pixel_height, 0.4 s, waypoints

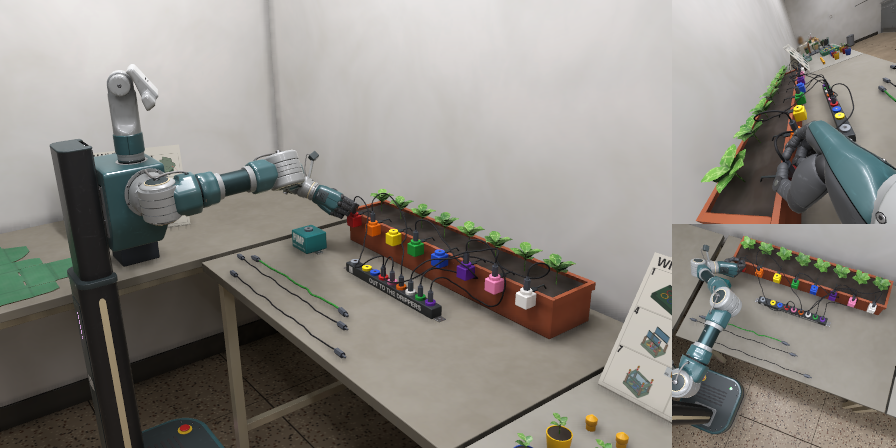R 39 696 2003, 79 50 35, 41 -1 -91, 0, tips 19 37 105, 19 57 107, 6 43 75, -10 40 67, -21 39 59. Base. Camera 836, -1 35 94, 100 4 0

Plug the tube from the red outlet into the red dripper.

R355210123500500501500t499502500i500498500m500500498r500500498l500500499 B500500500
